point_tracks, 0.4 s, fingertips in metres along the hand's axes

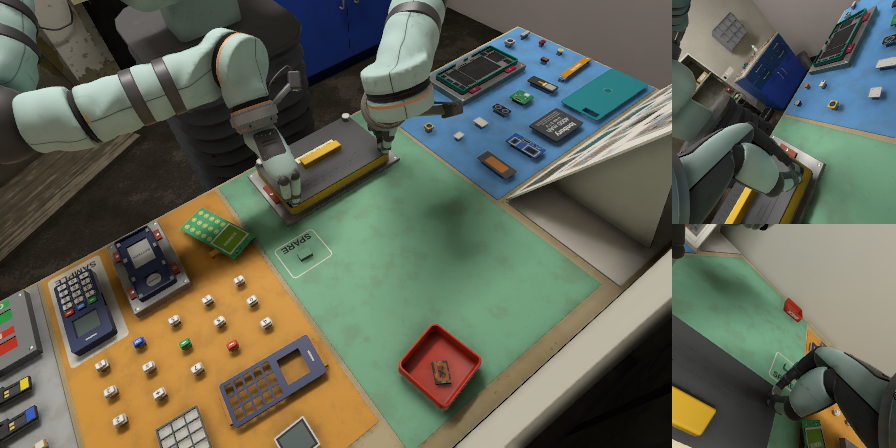R -69 -43 610, 9 59 80, 40 71 -57, 4, tips 14 28 104, 13 51 106, 6 38 53. L 76 -134 661, 9 59 80, 24 77 -59, 4, tips 14 -27 104, 14 -50 106, 5 -38 53. Base. Camera 500, -9 -59 -80
0: (274.0, 134.8, 0.514)
1: (287.7, 189.7, 0.617)
2: (292.9, 200.2, 0.603)
3 thumb: (0.014, 0.028, 0.104)
4 index: (0.013, 0.051, 0.106)
5 middle: (0.006, 0.038, 0.053)
10: (381.1, 79.7, 0.565)
11: (382.7, 147.5, 0.654)
12: (378.3, 138.2, 0.668)
13 thumb: (0.014, -0.027, 0.104)
14 index: (0.014, -0.050, 0.106)
15 middle: (0.005, -0.038, 0.053)
base: (0.000, 0.000, 0.000)

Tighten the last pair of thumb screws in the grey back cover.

0: (273.7, 134.7, 0.514)
1: (282.0, 192.2, 0.614)
2: (298.0, 197.3, 0.605)
3 thumb: (0.014, 0.024, 0.104)
4 index: (0.013, 0.055, 0.106)
10: (379.8, 80.2, 0.565)
11: (387.2, 146.4, 0.655)
12: (372.2, 140.4, 0.667)
13 thumb: (0.015, -0.023, 0.104)
14 index: (0.014, -0.055, 0.106)
